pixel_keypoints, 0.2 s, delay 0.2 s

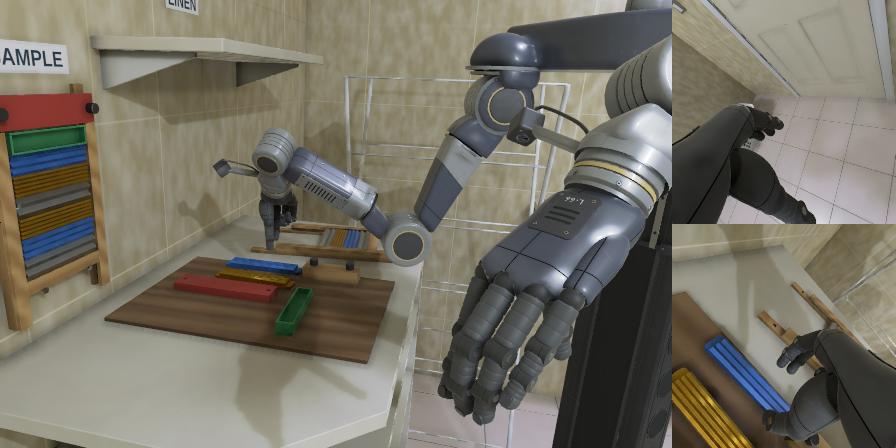R -141 32 1084, -4 96 29, -4 -29 96, 51, tips 15 14 124, 24 80 125, 6 81 125, -10 40 66, -22 39 59. L 134 107 380, -3 96 28, 85 -12 51, 96, tips 15 12 123, 21 -106 124, 4 -106 125, -13 -107 122, -28 -104 102. Base. Camera 426, 4 -96 -28

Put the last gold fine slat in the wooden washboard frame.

R420456462413548462427531463t500500500i500500500m500500499r500500500l500500500 L697482500 B500500500
